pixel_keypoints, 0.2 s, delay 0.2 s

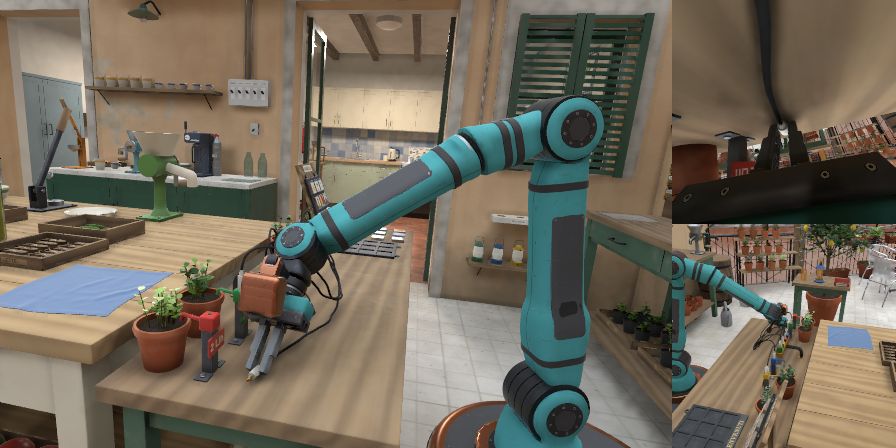R -127 231 654, -27 82 -51, 94 12 -32, 13. Camera 382, 6 -98 -20

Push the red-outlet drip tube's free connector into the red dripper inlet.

R446599491417697492427701499
